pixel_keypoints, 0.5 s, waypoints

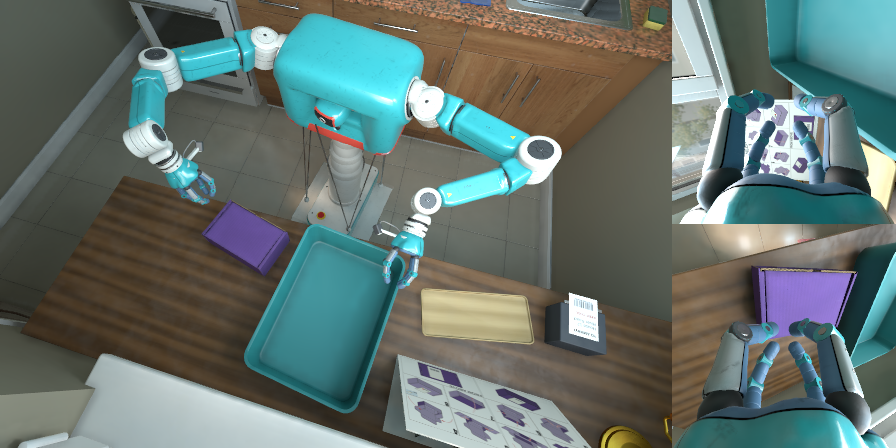R -367 -80 914, 33 54 77, 26 74 -63, 20, tips 0 -17 123, 17 0 123, 0 17 123, -17 0 123. L 148 143 825, -37 93 0, -55 -22 81, 34, tips 0 24 123, 23 0 123, 0 -24 123, -24 0 123. Base. Camera 991, 1 -41 -91

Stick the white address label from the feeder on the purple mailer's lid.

R339413500369451497369463503t500500500i500500500m500500500r500500500 L643541496619603492641615485t500500500i500500500m500501500r500500500
